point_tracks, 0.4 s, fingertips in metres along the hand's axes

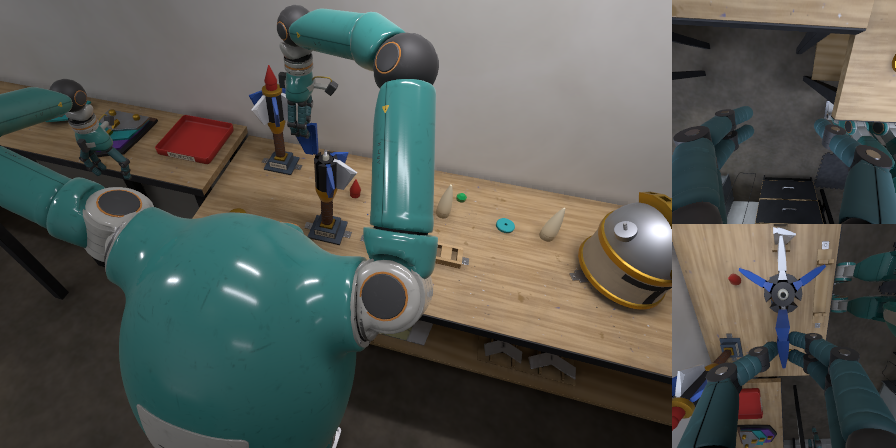R -76 -226 951, 0 66 75, -25 73 -64, 8, tips 0 -14 146, 12 12 147, -12 11 147. L -607 -143 1099, 0 63 77, 96 22 -18, 68, tips 0 43 146, 12 -42 147, -12 -42 147. Base. Camera 948, 0 -64 -77
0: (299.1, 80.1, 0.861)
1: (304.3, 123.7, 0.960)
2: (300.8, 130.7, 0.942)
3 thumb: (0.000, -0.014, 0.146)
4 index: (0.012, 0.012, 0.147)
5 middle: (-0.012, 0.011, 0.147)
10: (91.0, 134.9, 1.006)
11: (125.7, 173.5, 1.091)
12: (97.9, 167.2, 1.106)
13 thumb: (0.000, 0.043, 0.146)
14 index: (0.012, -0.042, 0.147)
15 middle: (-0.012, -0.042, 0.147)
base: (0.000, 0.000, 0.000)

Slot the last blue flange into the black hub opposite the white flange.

0: (300.0, 86.4, 0.872)
1: (304.1, 130.0, 0.968)
2: (301.6, 134.9, 0.955)
3 thumb: (0.000, -0.011, 0.145)
4 index: (0.012, 0.011, 0.146)
5 middle: (-0.012, 0.009, 0.146)
10: (91.1, 134.9, 1.006)
11: (125.7, 173.4, 1.091)
12: (98.0, 167.2, 1.107)
